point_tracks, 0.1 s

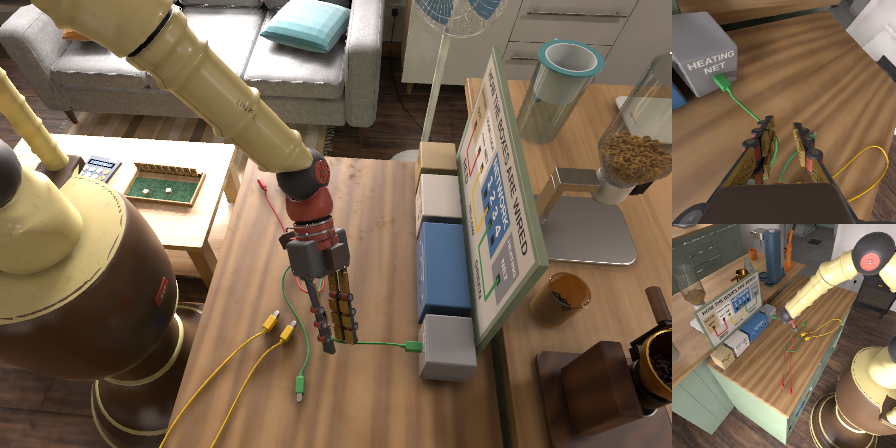R 1 189 710, 18 96 22, -69 29 -66, 28. Base. Camera 768, -1 -58 -81
0: (321.7, 268.4, 0.684)
1: (345.0, 328.4, 0.726)
2: (325.3, 341.6, 0.694)
base: (0.000, 0.000, 0.000)

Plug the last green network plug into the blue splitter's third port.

0: (309.6, 279.3, 0.664)
1: (336.7, 335.0, 0.717)
2: (311.1, 349.1, 0.694)
